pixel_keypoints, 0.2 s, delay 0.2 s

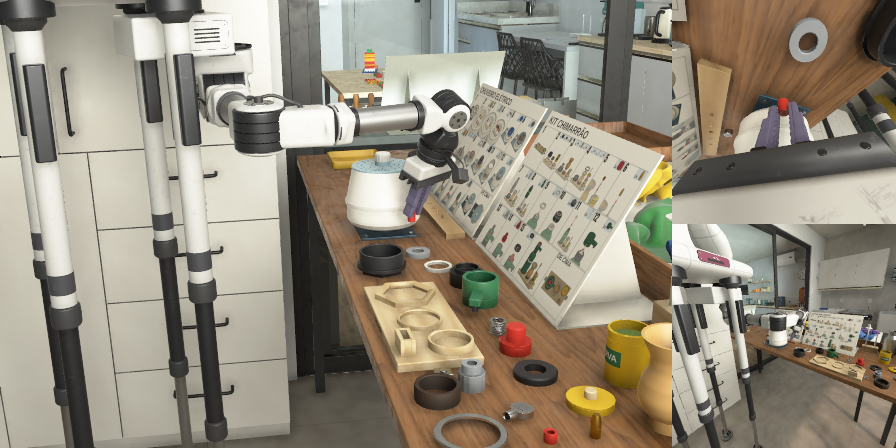R 156 -30 1614, -25 81 53, -68 25 -69, 14. Base. Camera 527, -3 -96 -29

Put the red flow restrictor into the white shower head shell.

R591327502574403497567408498 B500500500
